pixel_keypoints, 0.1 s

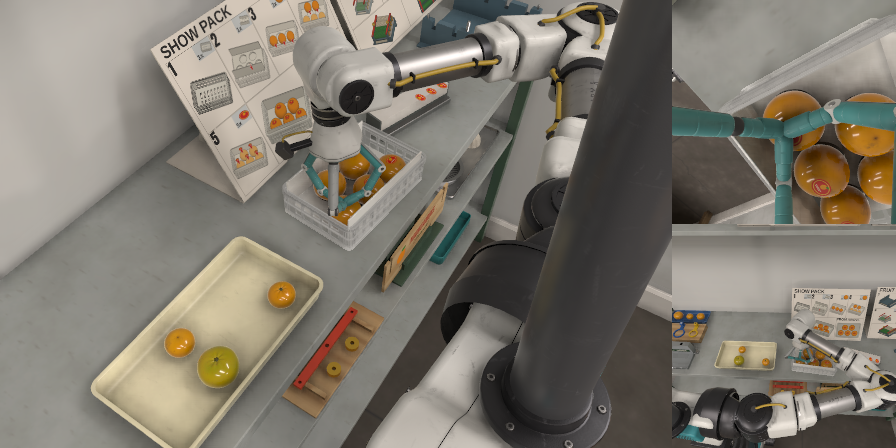R 14 -15 1004, 9 70 70, 14 -71 69, 0, tips 0 -5 166, 5 2 166, -5 3 166. Base. Camera 1628, 1 -65 -76

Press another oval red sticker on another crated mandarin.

R503405499509496497511479502t500494501i505503501m495503501 B500500500
